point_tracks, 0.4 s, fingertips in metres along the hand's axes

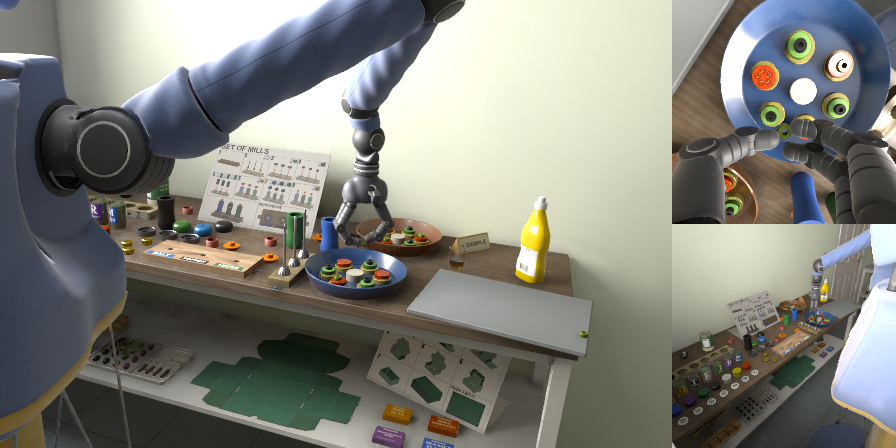R 65 48 1427, -4 95 32, -97 3 -23, 7, tips 0 -17 158, 15 16 160, -15 10 159. Base. Camera 577, 5 -95 -32
0: (363.9, 196.1, 1.389)
1: (366.1, 241.9, 1.430)
2: (355.8, 242.3, 1.424)
3 thumb: (0.000, -0.017, 0.158)
4 index: (0.015, 0.016, 0.160)
5 middle: (-0.015, 0.010, 0.159)
base: (0.000, 0.000, 0.000)

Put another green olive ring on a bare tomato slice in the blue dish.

0: (346.0, 198.7, 1.399)
1: (347.7, 244.0, 1.441)
2: (338.3, 244.5, 1.433)
3 thumb: (0.000, -0.016, 0.158)
4 index: (0.015, 0.014, 0.160)
5 middle: (-0.015, 0.009, 0.159)
